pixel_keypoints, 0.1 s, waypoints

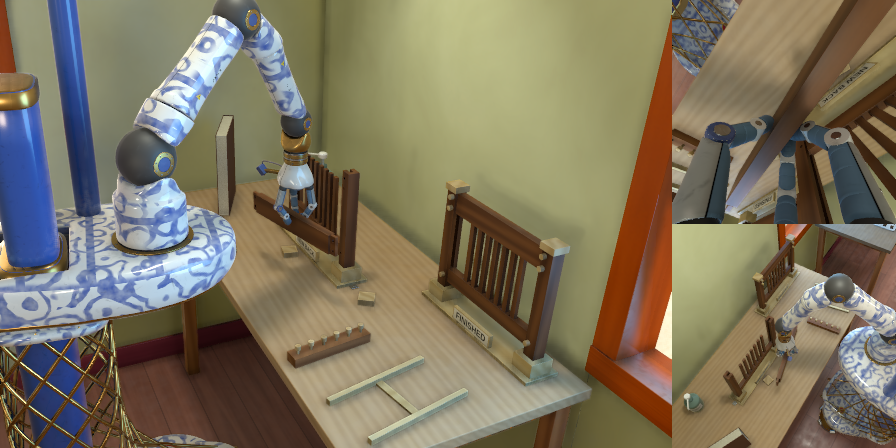R -104 -17 1767, -4 90 43, 75 -26 61, 12, tips 0 -21 146, 6 9 142, -6 9 142. Base. Camera 1635, 4 -90 -44

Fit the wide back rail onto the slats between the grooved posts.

R467365501463434502469432497t500523488i486487489m514487489 B500500500
